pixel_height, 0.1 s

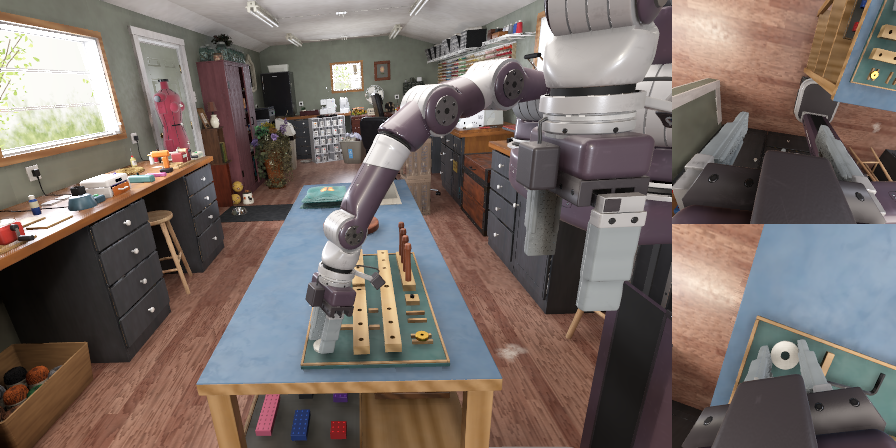R -62 459 616, -27 95 -14, -46 0 89, 38. L 200 171 316, 0 100 0, 6 0 100, 94. Base. Camera 484, -3 34 94, 100 7 0

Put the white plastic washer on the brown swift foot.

R320326052500501500490 L564265314500500500500
